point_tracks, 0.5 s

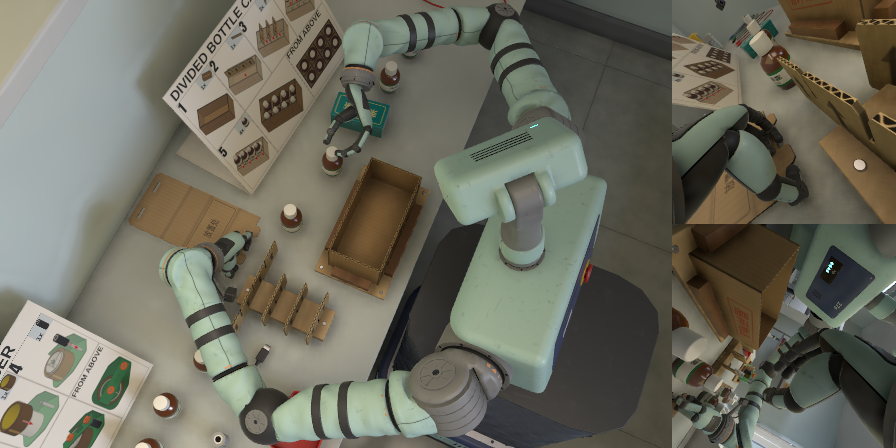R -2 -147 1297, -69 71 13, 66 69 -29, 22, tips 13 22 104, 18 56 106, 3 57 105. L -190 71 1391, 11 39 91, -42 85 -31, 20, tips 13 -17 90, 14 -62 91, 5 -37 63. Base. Camera 1326, 0 -35 -94
0: (378.5, 97.8, 1.282)
1: (326.7, 137.5, 1.303)
2: (341.5, 152.2, 1.291)
3: (0.013, 0.022, 0.104)
4: (0.018, 0.056, 0.106)
5: (0.003, 0.057, 0.105)
10: (225.4, 236.0, 1.282)
11: (236.0, 266.8, 1.385)
12: (245.2, 249.7, 1.398)
13: (0.013, -0.017, 0.090)
14: (0.014, -0.062, 0.091)
15: (0.005, -0.037, 0.063)
base: (0.000, 0.000, 0.000)

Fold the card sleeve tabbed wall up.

0: (364.9, 103.0, 1.277)
1: (313.9, 143.4, 1.301)
2: (329.8, 158.5, 1.297)
3: (0.013, 0.022, 0.105)
4: (0.018, 0.056, 0.105)
5: (0.003, 0.056, 0.105)
10: (225.7, 236.7, 1.286)
11: (237.2, 265.7, 1.390)
12: (244.6, 252.0, 1.400)
13: (0.014, -0.022, 0.090)
14: (0.015, -0.055, 0.091)
